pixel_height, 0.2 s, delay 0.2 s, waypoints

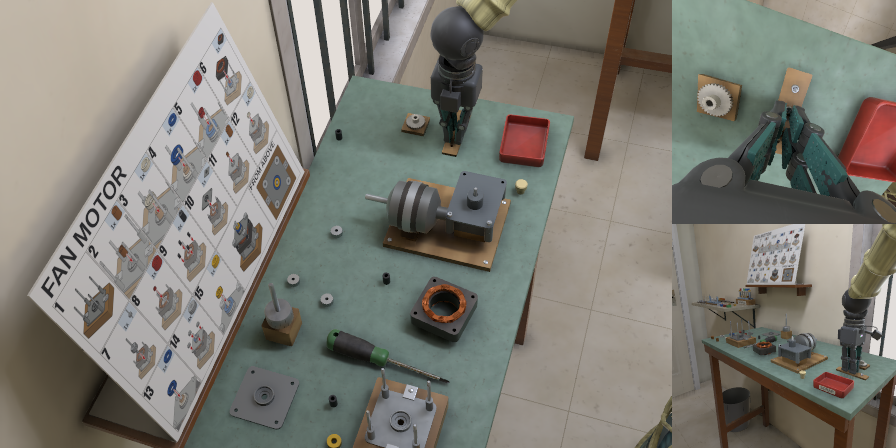R 103 1253 1123, 0 100 0, 94 0 -34, 8. Camera 1278, -8 80 59, 100 9 0

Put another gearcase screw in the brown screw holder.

R455127025500499500504
